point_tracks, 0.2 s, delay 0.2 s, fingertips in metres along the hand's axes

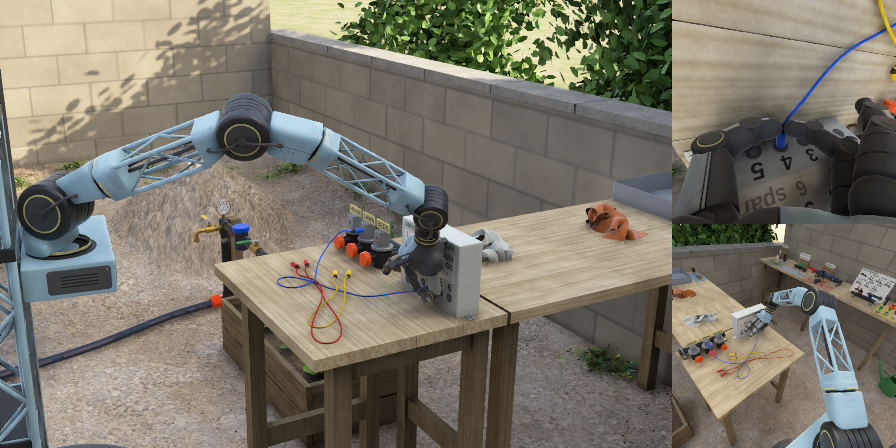R 208 167 2133, -4 73 68, -51 -60 62, 2, tips 0 -15 159, 30 100 174, 0 10 161, -30 100 174. Camera 883, 0 -95 -32
0: (422.6, 255.8, 2.052)
1: (419.9, 292.3, 2.126)
2: (415.0, 286.7, 2.140)
3 thumb: (0.000, -0.015, 0.159)
4 index: (0.030, 0.100, 0.174)
5 middle: (0.000, 0.010, 0.161)
6 ring: (-0.030, 0.100, 0.174)

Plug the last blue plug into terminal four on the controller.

0: (427.1, 253.8, 2.059)
1: (424.3, 290.0, 2.134)
2: (419.7, 284.9, 2.146)
3 thumb: (0.000, -0.011, 0.156)
4 index: (0.030, 0.108, 0.170)
5 middle: (0.000, 0.004, 0.158)
6 ring: (-0.030, 0.109, 0.169)
